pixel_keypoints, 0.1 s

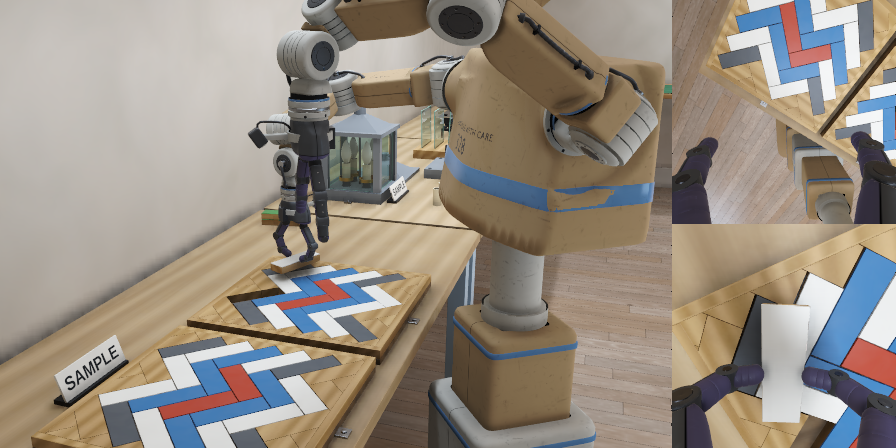R -93 83 1681, 1 95 30, 71 20 -67, 32, tips 0 -26 131, 0 23 131. L -36 -9 1073, 1 96 29, -25 -28 93, 126, tips 0 75 146, 0 -74 147. Base. Camera 638, -1 -96 -30

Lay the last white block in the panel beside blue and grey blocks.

R445486474442558472451565476t500510496i500485493 L473370500 B500500500
